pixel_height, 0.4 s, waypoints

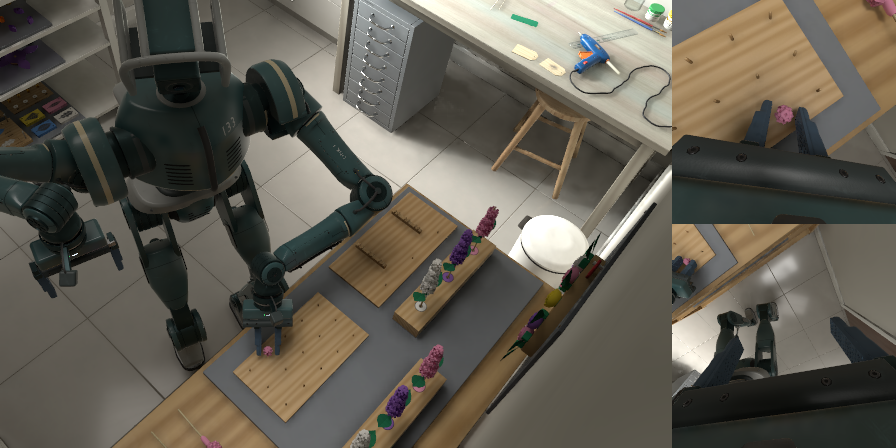R -374 984 553, 0 100 0, -86 0 -52, 110. L -50 1327 573, 3 85 -53, -100 0 -6, 31. Base. Camera 1369, 7 82 58, 100 -8 0

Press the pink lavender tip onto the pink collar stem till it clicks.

R084275385 L267348039500500500495 B500500500
